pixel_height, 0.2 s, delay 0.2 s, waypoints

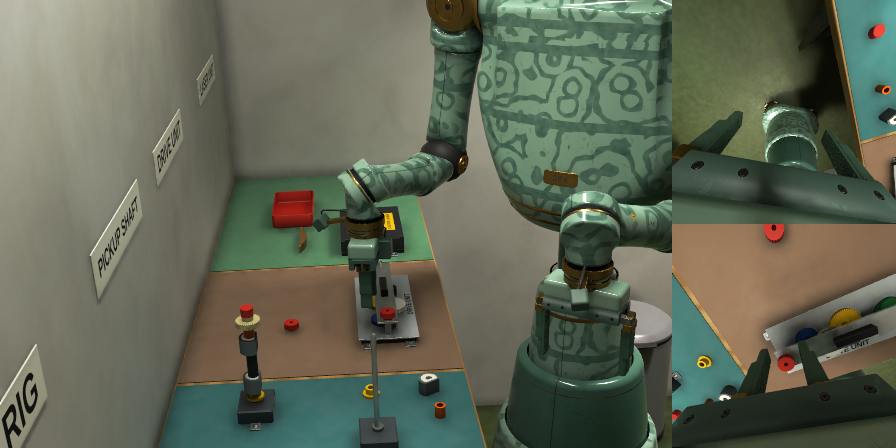R 19 718 1424, 1 100 -1, 18 0 98, 39. L 323 683 1123, 0 100 0, -82 0 57, 110. Base. Camera 808, -2 38 93, 100 6 0

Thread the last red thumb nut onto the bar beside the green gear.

R340295079500398501503 L581354125 B500500500
